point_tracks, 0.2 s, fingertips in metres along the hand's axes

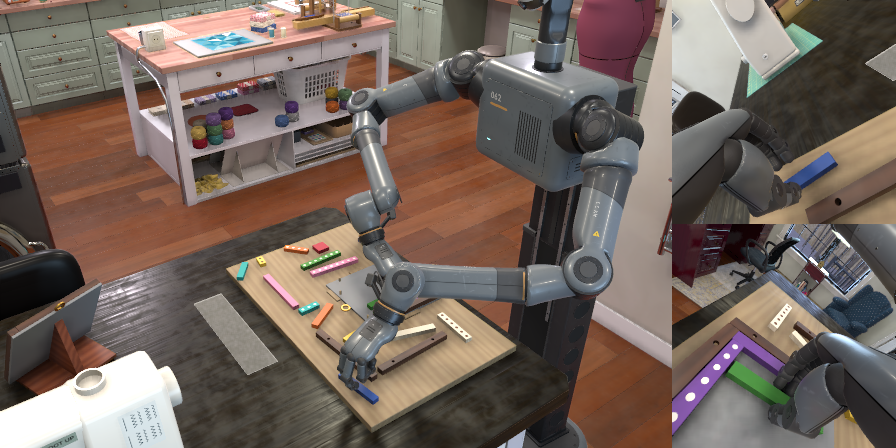R 137 168 1556, 3 87 50, 54 41 -74, 18, tips 16 29 123, 25 63 125, 6 64 124, -14 42 56. L 47 308 1296, -1 87 50, 73 -34 59, 24, tips 17 -26 124, 25 -67 125, 6 -67 125, -13 -40 67. Base. Camera 997, -2 -85 -52
0: (391.7, 250.4, 1.496)
1: (386.4, 288.1, 1.570)
2: (395.7, 295.6, 1.542)
3 thumb: (0.016, 0.029, 0.123)
4 index: (0.025, 0.063, 0.125)
5 middle: (0.006, 0.064, 0.124)
6 ring: (-0.014, 0.042, 0.056)
10: (359.3, 327.8, 1.236)
11: (365.5, 368.8, 1.309)
12: (350.0, 379.1, 1.283)
13 thumb: (0.017, -0.026, 0.124)
14 index: (0.025, -0.067, 0.125)
15 middle: (0.006, -0.067, 0.125)
16 ring: (-0.013, -0.040, 0.067)
base: (0.000, 0.000, 0.000)

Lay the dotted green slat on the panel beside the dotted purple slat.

0: (390.0, 248.7, 1.501)
1: (386.3, 287.7, 1.572)
2: (396.5, 295.1, 1.540)
3 thumb: (0.016, 0.027, 0.123)
4 index: (0.025, 0.065, 0.125)
5 middle: (0.006, 0.066, 0.124)
6 ring: (-0.013, 0.042, 0.056)
10: (359.3, 327.8, 1.236)
11: (365.4, 368.8, 1.309)
12: (350.0, 379.1, 1.283)
13 thumb: (0.017, -0.027, 0.124)
15 middle: (0.006, -0.068, 0.125)
16 ring: (-0.013, -0.040, 0.066)
